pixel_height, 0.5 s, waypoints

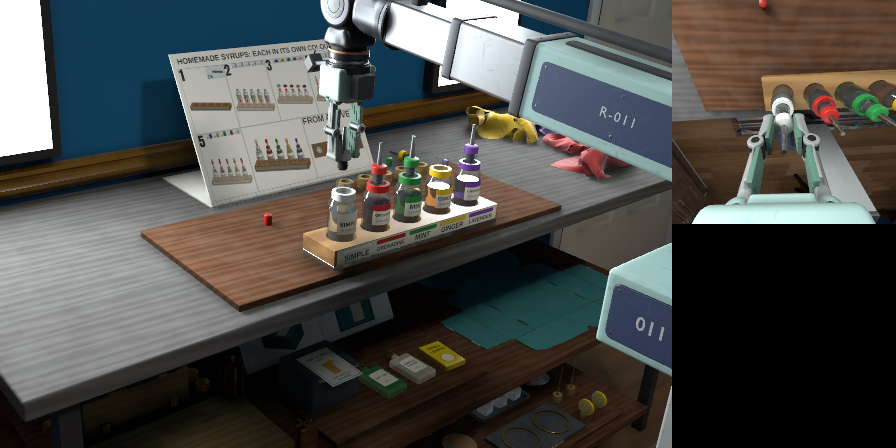R 32 393 1235, 0 100 0, 78 0 62, 24. Base. Camera 588, 2 39 92, 100 -5 0

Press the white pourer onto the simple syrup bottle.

R344164172500500500477
